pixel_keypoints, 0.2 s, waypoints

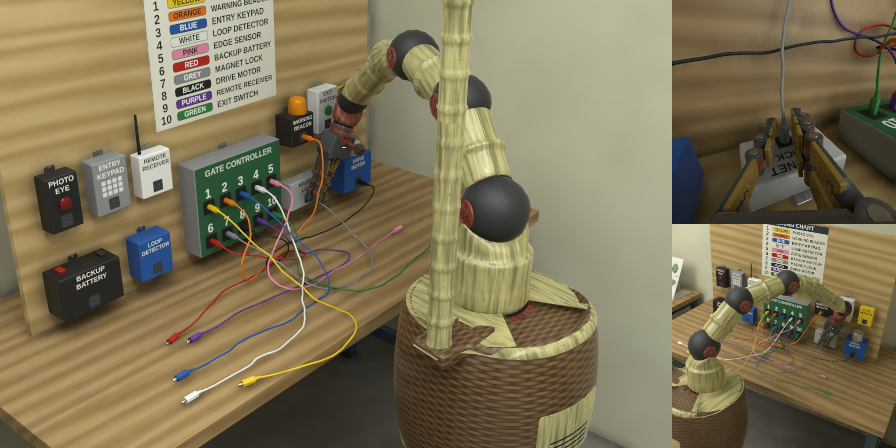R -50 -78 2239, -34 91 26, -60 0 -80, 21. Base. Camera 1733, 0 -90 -43

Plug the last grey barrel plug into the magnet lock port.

R495395500486456501475455499 B500499500
